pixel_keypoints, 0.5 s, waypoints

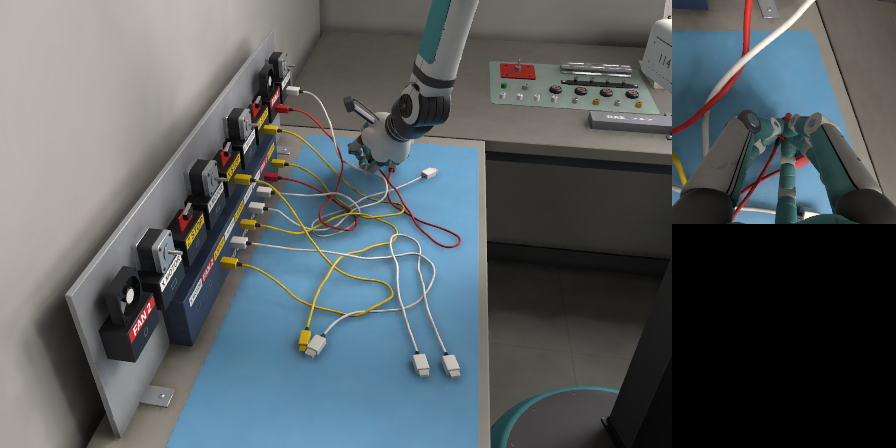R 64 -138 1291, -34 25 90, 93 -1 36, 7, tips 0 -10 143, 6 -2 141, 6 8 143, -3 14 144, -11 -8 144. Camera 688, -1 -81 -59

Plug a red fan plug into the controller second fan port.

R569351469535388470550387472t500516489i480507484m485481482r512475481l525514479
